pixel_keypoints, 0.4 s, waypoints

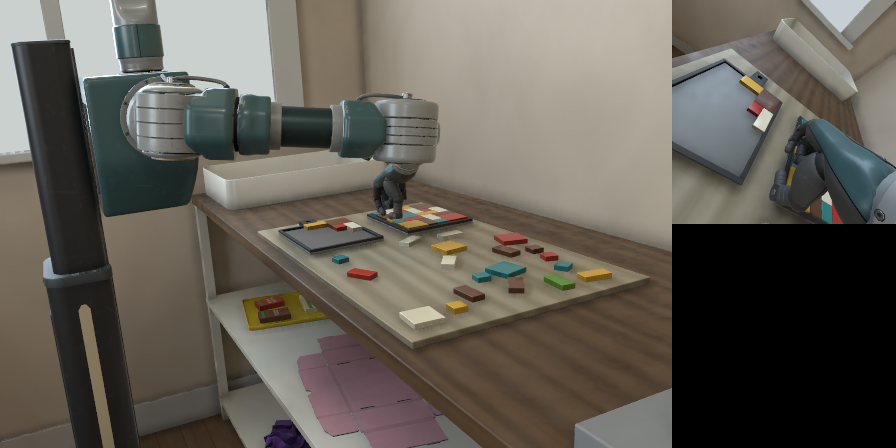R 116 -12 1399, 6 96 26, -39 -21 90, 15, tips 17 26 107, 17 68 108, 6 44 74, -10 40 66, -21 39 59. Base. Camera 400, -7 -96 -25

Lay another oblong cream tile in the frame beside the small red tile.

R606420466610505468603500465t500501500i500500500m500500500r500500500l500500500 B500500500
